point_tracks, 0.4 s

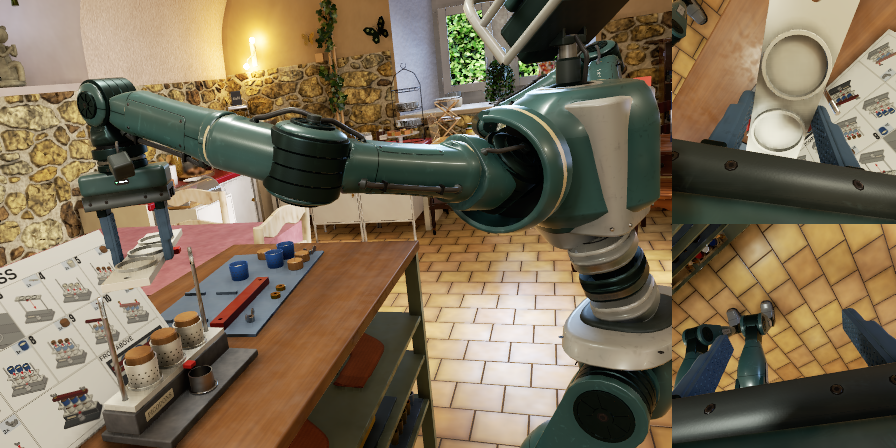R 401 -46 1420, 13 96 25, 66 -27 70, 110. L -269 42 769, 13 96 24, -98 16 -9, 58. Base. Camera 1341, -13 -96 -25
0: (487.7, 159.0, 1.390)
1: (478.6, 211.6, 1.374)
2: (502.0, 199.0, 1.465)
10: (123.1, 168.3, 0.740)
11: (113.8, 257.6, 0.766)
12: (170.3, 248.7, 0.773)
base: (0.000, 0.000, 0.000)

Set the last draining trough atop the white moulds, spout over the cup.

0: (487.7, 159.1, 1.390)
1: (478.6, 211.6, 1.374)
2: (502.0, 199.1, 1.465)
10: (119.9, 178.7, 0.799)
11: (116.9, 258.7, 0.835)
12: (159.0, 255.2, 0.823)
